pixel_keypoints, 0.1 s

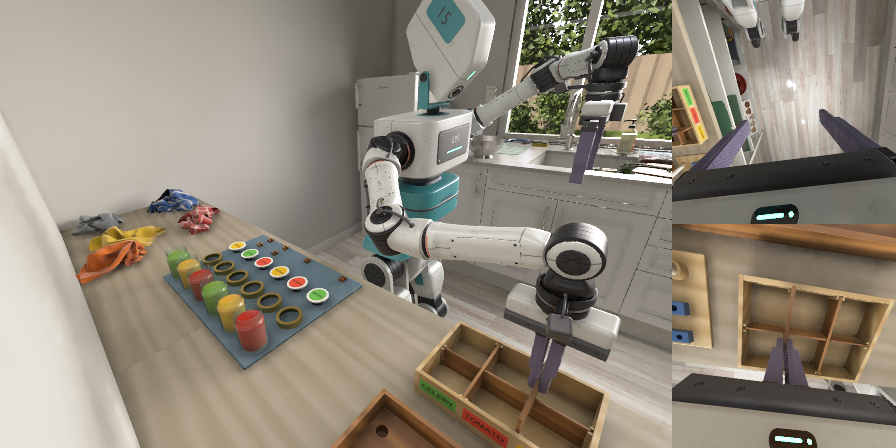R 344 266 516, 11 89 44, -69 -25 67, 4. L 615 -131 760, 7 91 41, 70 -34 63, 128. Base. Camera 1419, -7 -91 -42

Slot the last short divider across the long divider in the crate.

R716656511706740510694730503 B500500500
